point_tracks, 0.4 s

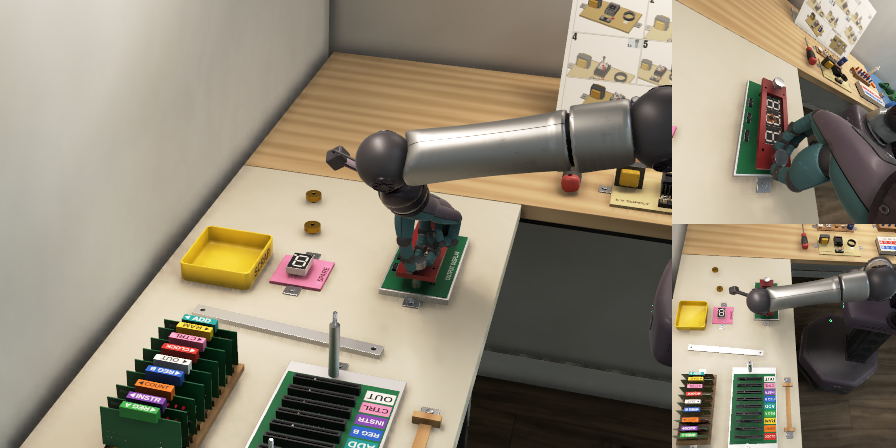R 119 51 1628, -2 87 49, 63 -37 68, 17, tips 15 30 124, 24 61 126, 6 62 125, -10 40 64, -21 39 58. Base. Camera 898, 2 -87 -49
0: (421.6, 185.2, 1.569)
1: (409.7, 263.4, 1.616)
2: (424.3, 253.4, 1.640)
3: (0.015, 0.030, 0.124)
4: (0.024, 0.061, 0.126)
5: (0.006, 0.062, 0.125)
6: (-0.010, 0.040, 0.064)
7: (-0.021, 0.039, 0.058)
base: (0.000, 0.000, 0.000)

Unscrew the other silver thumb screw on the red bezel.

0: (421.6, 184.2, 1.569)
1: (418.7, 261.3, 1.619)
2: (415.6, 254.0, 1.637)
3: (0.016, 0.048, 0.119)
4: (0.023, 0.051, 0.123)
5: (0.006, 0.054, 0.122)
6: (-0.010, 0.040, 0.060)
7: (-0.020, 0.039, 0.054)
base: (0.000, 0.000, 0.001)
